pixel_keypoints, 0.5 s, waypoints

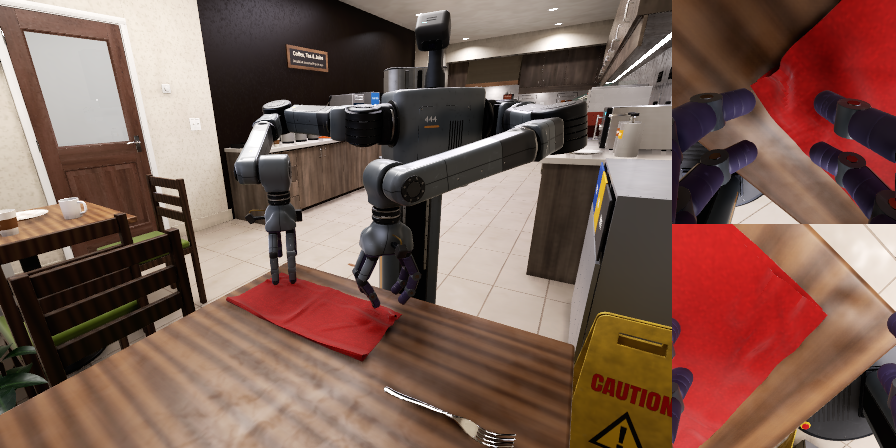R -143 112 932, 4 95 31, -10 -31 95, 151, tips 22 -86 177, 22 86 177, -22 86 176, -22 -86 177. L 114 160 757, 5 95 32, -98 11 -17, 42, tips 22 31 176, 22 -31 176, -22 -31 176, -22 31 176. Camera 1194, -4 -95 -32

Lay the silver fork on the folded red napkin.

R448499481450578492453544473t500513499i500489500m500488500r500511500 L553528500538603500566598502t500500500i500500500m500500500r500500500
